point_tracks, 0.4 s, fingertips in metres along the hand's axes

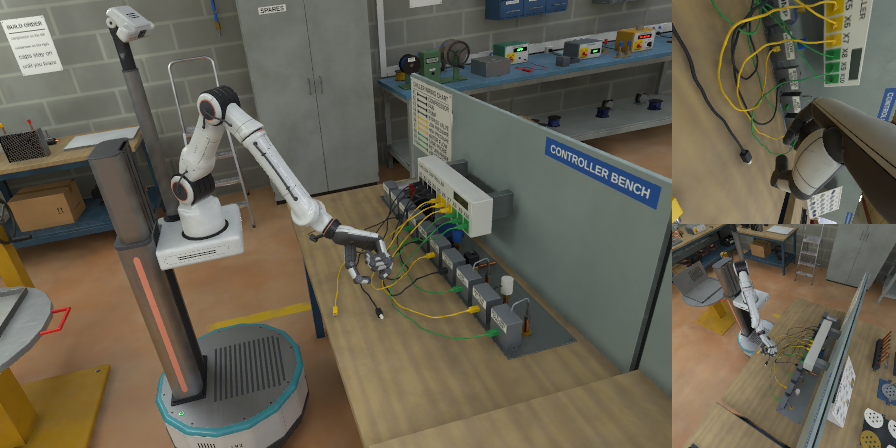R 121 172 1369, 32 92 -24, 93 -26 26, 11, tips 24 44 155, 25 90 157, 9 62 106, -14 57 93, -30 55 85. Base. Camera 912, -11 -88 -47
0: (362.0, 243.6, 1.398)
1: (371.0, 282.5, 1.365)
2: (380.3, 279.5, 1.373)
3 thumb: (0.024, 0.044, 0.155)
4 index: (0.025, 0.090, 0.157)
5 middle: (0.009, 0.062, 0.106)
6 ring: (-0.014, 0.057, 0.093)
7 little: (-0.030, 0.055, 0.085)
base: (0.000, 0.000, 0.000)

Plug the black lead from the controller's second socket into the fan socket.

0: (366.8, 253.9, 1.372)
1: (373.8, 294.2, 1.340)
2: (383.7, 291.4, 1.346)
4 index: (0.025, 0.089, 0.157)
5 middle: (0.008, 0.062, 0.105)
6 ring: (-0.014, 0.058, 0.093)
7 little: (-0.030, 0.056, 0.085)
